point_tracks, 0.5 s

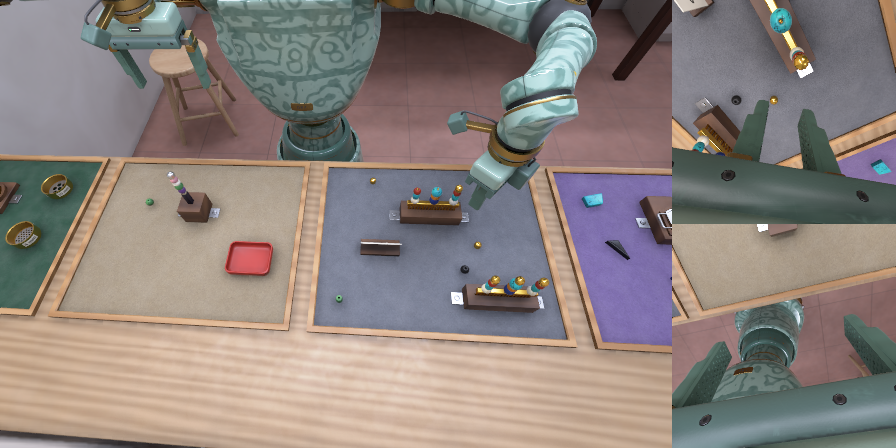R -292 -257 619, 5 49 87, -100 -3 7, 110. L 258 -50 611, 5 48 88, 73 -62 30, 30. Base. Camera 657, -5 -49 -87
0: (133.9, 9.7, 0.515)
1: (206.5, 78.7, 0.615)
2: (136.1, 78.7, 0.624)
10: (508.8, 149.2, 0.505)
11: (490.7, 186.1, 0.618)
12: (473.5, 203.1, 0.603)
base: (0.000, 0.000, 0.000)

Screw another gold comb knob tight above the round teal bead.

0: (134.0, 9.3, 0.515)
1: (206.6, 78.4, 0.615)
2: (136.2, 78.4, 0.624)
10: (511.0, 189.9, 0.546)
11: (481.5, 214.7, 0.664)
12: (491.0, 238.0, 0.639)
